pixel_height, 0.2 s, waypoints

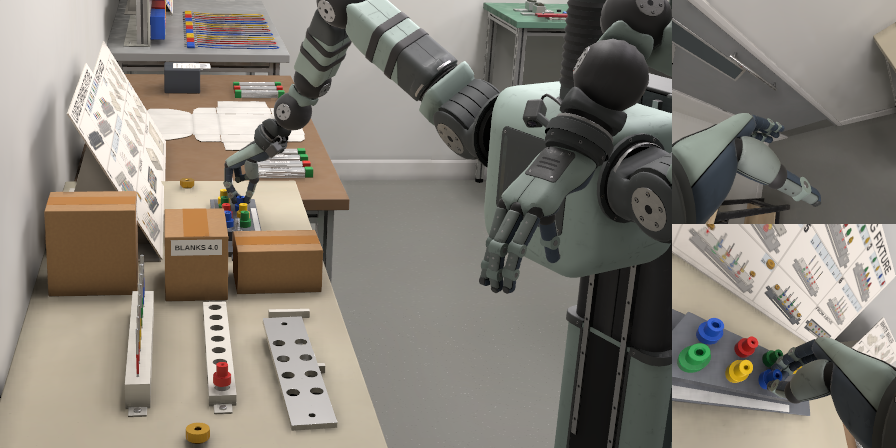R -155 663 2033, 1 100 0, -94 1 33, 7, tips 12 29 105, 20 50 106, 5 47 105, -8 36 49. L 195 387 1010, 0 100 0, 72 0 69, 81, tips 13 10 103, 18 -89 104, 3 -89 105, -11 -90 102. Base. Camera 718, 1 33 94, 100 -4 0

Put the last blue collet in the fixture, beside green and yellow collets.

R241196054500500500497t500500500i500500500m500500500r500500501 L521264330 B500500500
